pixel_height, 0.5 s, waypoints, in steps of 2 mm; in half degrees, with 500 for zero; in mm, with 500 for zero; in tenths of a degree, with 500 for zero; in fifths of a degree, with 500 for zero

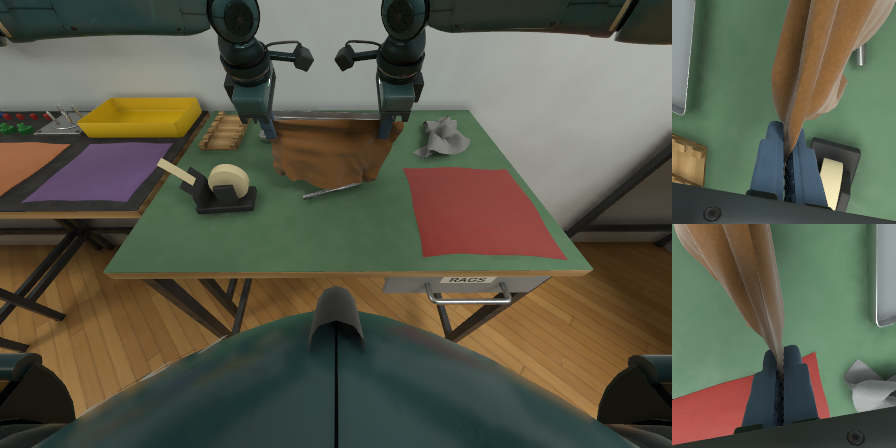R 97 253 461, 1 96 27, 0 -27 96, 3. L -132 251 458, 0 95 31, 0 31 -95, 4. Base. Head 0 50. Camera 1226, 0 77 64, 100 0 0

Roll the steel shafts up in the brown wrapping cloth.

R386138488479500500501 L268137489476500500496 E501500
